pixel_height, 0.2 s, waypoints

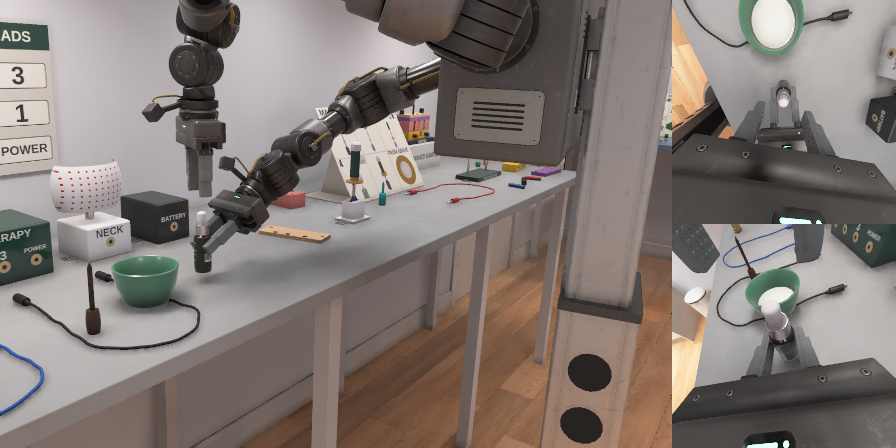R -228 333 1075, -56 53 -64, -75 0 67, 29. L -233 226 1072, 0 100 0, -52 0 86, 52. Base. Camera 403, 1 26 97, 100 -4 0

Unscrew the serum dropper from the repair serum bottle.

R203250058500500500471 L199194162 B500500500
